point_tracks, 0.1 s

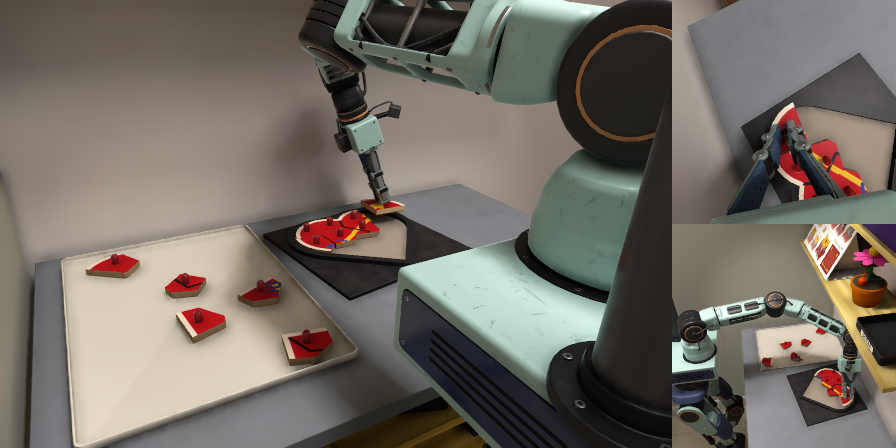R 99 -68 1080, 33 81 48, 32 38 -87, 12. Base. Camera 1227, 2 -91 -41
0: (363.1, 143.9, 1.022)
1: (376.8, 189.9, 1.094)
2: (382.7, 194.6, 1.066)
base: (0.000, 0.000, 0.000)

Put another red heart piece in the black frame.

0: (362.3, 144.6, 1.023)
1: (376.6, 190.8, 1.092)
2: (381.5, 194.8, 1.069)
